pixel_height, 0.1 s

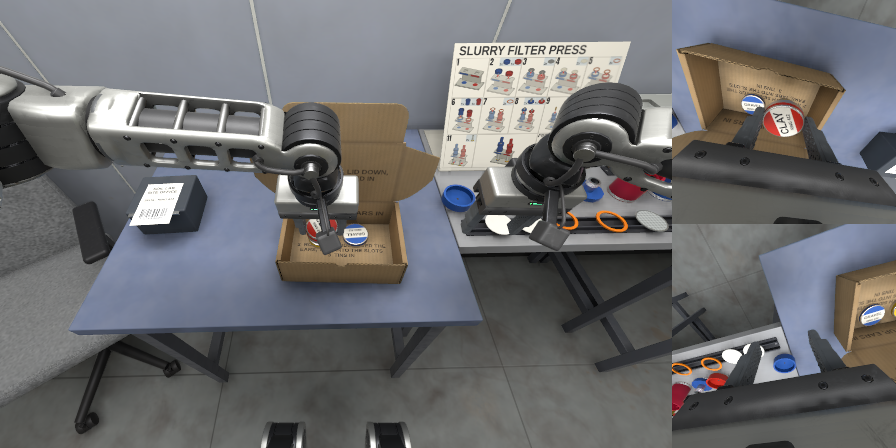R 251 363 281, 1 98 18, -100 0 3, 66. L -25 387 297, 1 98 20, -100 0 3, 54. Base. Head 0 52. Camera 515, 0 79 62, 100 0 0

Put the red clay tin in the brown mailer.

L335236095500500500484 B500500500 E499499
